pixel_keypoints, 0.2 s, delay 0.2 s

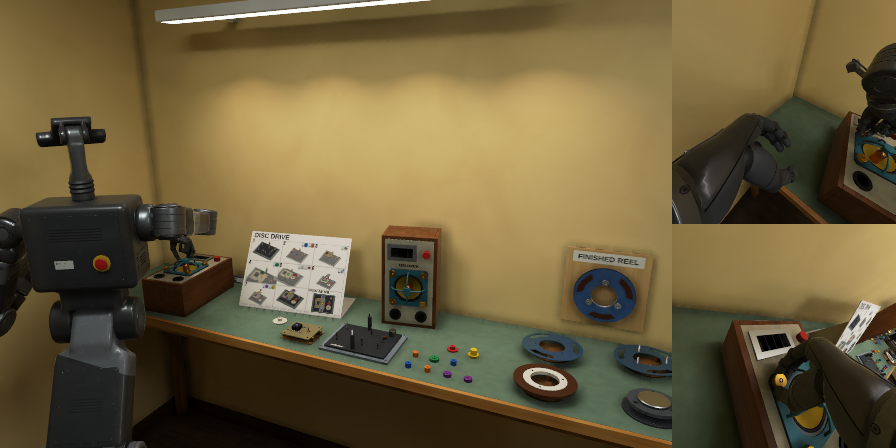R -628 142 2132, 3 96 27, 94 -12 32, 14, tips 11 33 123, 24 61 125, 6 62 125, -10 43 56, -22 41 51. L -874 127 1947, 66 59 47, 42 23 -88, 29, tips 15 -25 124, 24 -68 125, 6 -69 126, -10 -40 66, -21 -39 60. Base. Camera 836, -2 -96 -26

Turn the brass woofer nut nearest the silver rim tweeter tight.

R344507500341550498353548501t499499500i500501500m500501500r500499500l500500500 L240521500268553498268545503t500501500m500500500r500500499l500500500 B500500500
